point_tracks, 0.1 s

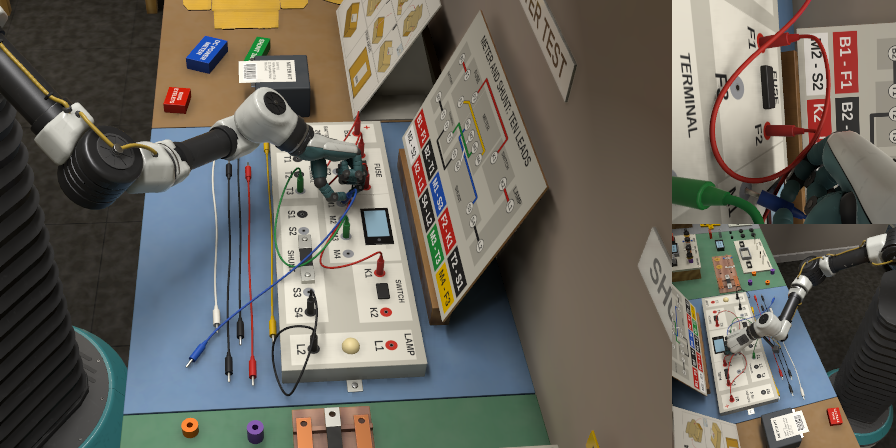R 25 -41 1588, 34 92 16, 82 -38 43, 0, tips 17 37 106, 18 57 108, 6 45 63, -10 43 55, -22 42 51. Base. Camera 1131, 3 -72 -69
0: (325.5, 135.3, 1.568)
1: (344.5, 201.6, 1.583)
2: (353.8, 197.4, 1.592)
3: (0.017, 0.037, 0.106)
4: (0.018, 0.057, 0.108)
5: (0.006, 0.045, 0.063)
6: (-0.010, 0.043, 0.055)
7: (-0.022, 0.042, 0.051)
base: (0.000, 0.000, 0.000)

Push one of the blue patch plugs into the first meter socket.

0: (321.1, 132.8, 1.574)
1: (341.9, 198.4, 1.588)
2: (351.2, 194.0, 1.596)
3: (0.019, 0.050, 0.099)
4: (0.021, 0.045, 0.101)
5: (0.006, 0.045, 0.062)
6: (-0.011, 0.043, 0.055)
7: (-0.021, 0.041, 0.051)
